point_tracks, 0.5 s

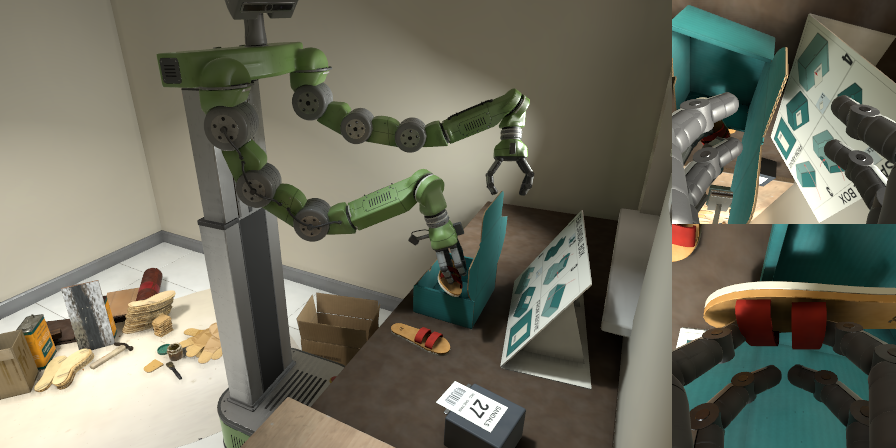R 324 129 1207, 39 88 27, 25 -38 89, 37, tips 19 -30 146, 18 23 146, -18 10 143, -18 -10 143. L 512 -99 1335, -3 100 4, 97 4 -22, 64, tips 18 40 147, 18 -40 147, -18 -40 147, -18 40 147. Base. Camera 768, -5 -91 -40
0: (441.3, 231.9, 1.174)
1: (455.8, 276.2, 1.181)
2: (456.0, 266.0, 1.232)
3: (0.019, -0.030, 0.146)
4: (0.018, 0.023, 0.146)
5: (-0.018, 0.010, 0.143)
6: (-0.018, -0.010, 0.143)
10: (509.4, 148.9, 1.331)
11: (522.5, 189.9, 1.326)
12: (492.5, 189.2, 1.345)
13: (0.018, 0.040, 0.147)
14: (0.018, -0.040, 0.147)
15: (-0.018, -0.040, 0.147)
16: (-0.018, 0.040, 0.147)
base: (0.000, 0.000, 0.000)

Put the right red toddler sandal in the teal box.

0: (454.0, 224.9, 1.228)
1: (466.8, 267.4, 1.231)
2: (471.6, 260.7, 1.264)
3: (0.018, -0.020, 0.144)
4: (0.018, 0.011, 0.143)
5: (-0.018, 0.010, 0.142)
6: (-0.018, -0.010, 0.142)
10: (509.4, 148.9, 1.332)
11: (522.7, 189.9, 1.327)
12: (492.5, 189.2, 1.345)
13: (0.018, 0.040, 0.146)
14: (0.018, -0.040, 0.146)
15: (-0.018, -0.040, 0.146)
16: (-0.018, 0.040, 0.146)
